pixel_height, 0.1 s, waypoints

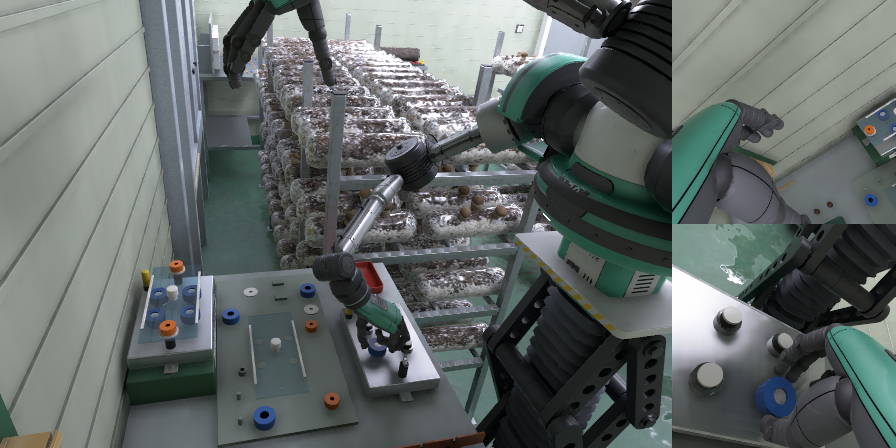R 130 664 696, 0 100 -1, 100 0 0, 40, tips 15 19 124, 23 74 125, 6 75 125, -10 40 66, -21 39 60. L -58 115 578, 0 100 0, 98 0 22, 96, tips 15 12 123, 21 -106 124, 4 -106 125, -13 -107 122, -28 -104 102. Base. Camera 720, 3 48 87, 100 -6 0

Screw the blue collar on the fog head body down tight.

R378343056500500500478t500504500i500494501m500494501r500500499l500500500 L283076604500500500500 B501500500
